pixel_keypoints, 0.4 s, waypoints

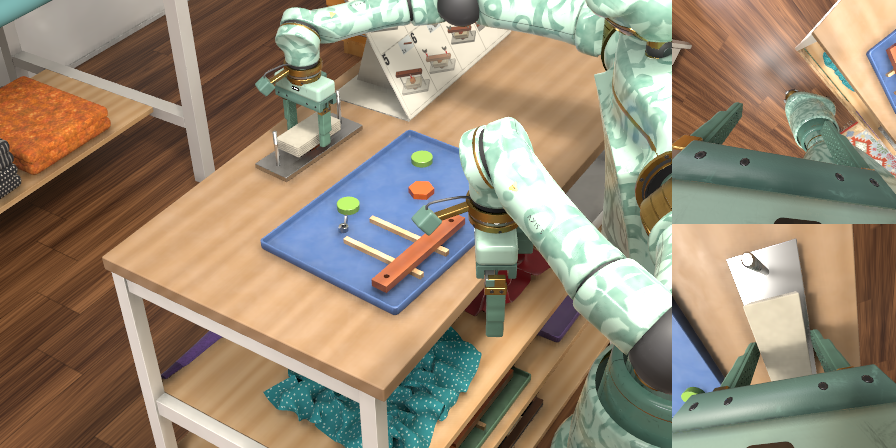R -52 -173 1967, 5 79 61, -75 -37 54, 72. L 196 88 1306, 7 79 61, 8 -61 79, 110. Base. Camera 1098, -6 -79 -61

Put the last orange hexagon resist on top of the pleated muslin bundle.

R467250485491347485454325486 L657490500652553500657656500 B500500500
